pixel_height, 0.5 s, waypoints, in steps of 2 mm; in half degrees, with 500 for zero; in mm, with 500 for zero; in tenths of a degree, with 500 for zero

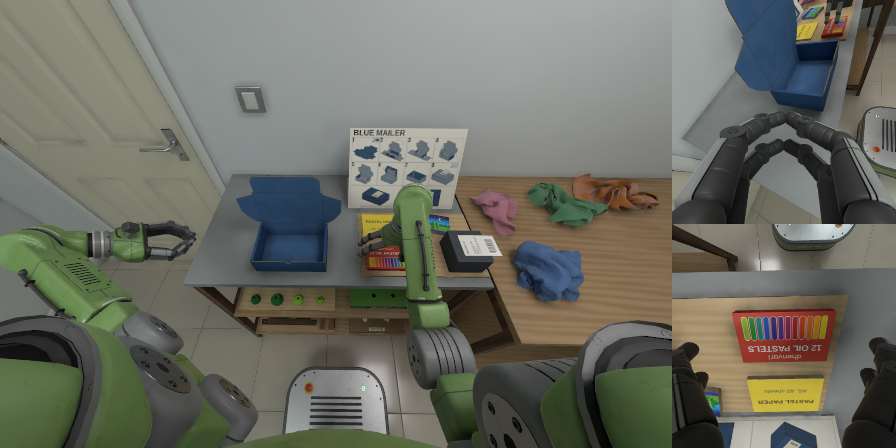R 173 617 373, 0 99 11, -100 0 1, 126, tips 18 -95 133, 18 95 133, -18 94 134, -18 -95 133. L -405 512 344, 68 57 47, 34 32 -88, 0, tips 18 8 146, 18 -5 146, -18 -6 146, -18 7 146. Base. Camera 1546, 0 79 61, 100 0 0

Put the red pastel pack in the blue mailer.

R386256445489501500500t500512509i500491506m500489507r500511508 L187238517500500500500t500497500i500504498m500503498r500497499 B500500500
